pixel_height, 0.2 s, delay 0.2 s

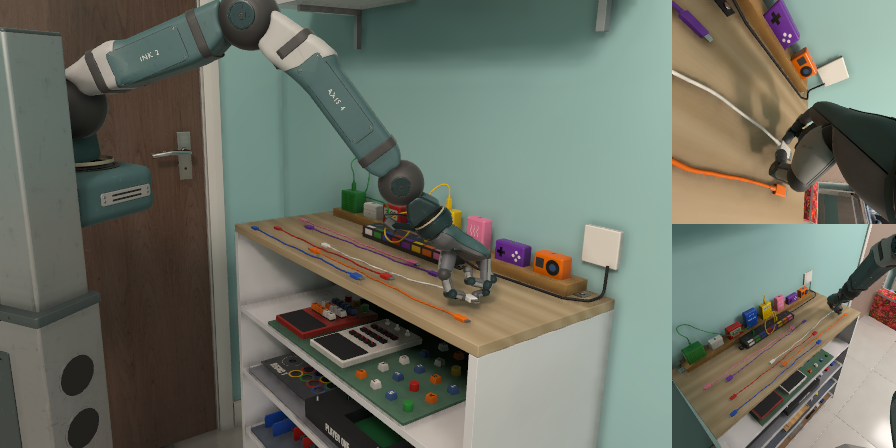R 230 363 920, 8 95 -30, 96 0 27, 4, tips 18 33 106, 18 60 108, 6 44 65. Base. Camera 376, 0 24 97, 100 -1 0

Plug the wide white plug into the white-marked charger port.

R465268066501498500498t499501499i500497498m500500500 B500500500
